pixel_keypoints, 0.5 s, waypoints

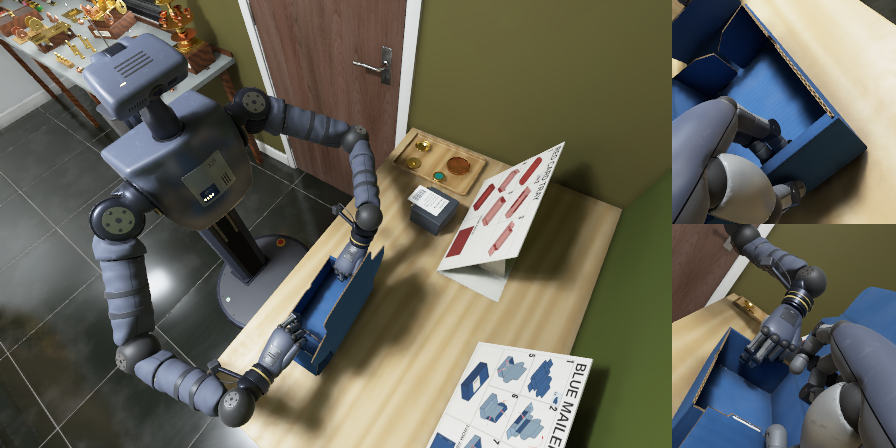R -105 276 835, 38 -2 93, 38 -91 -17, 30, tips 15 16 107, 16 78 107, 6 44 74, -10 40 66, -21 39 60. L 37 147 1003, 12 51 85, 61 -71 34, 3, tips 16 -35 124, 24 -55 123, 6 -53 122, -10 -43 56, -22 -42 51. Base. Camera 969, -9 -53 -84

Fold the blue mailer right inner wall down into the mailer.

R406752442433731450440701450t501499500i500500500m500500500r500500500l500500500 L507546505512567503508573506t499469486i497513494m499508496r500500500l500500500 B500500500
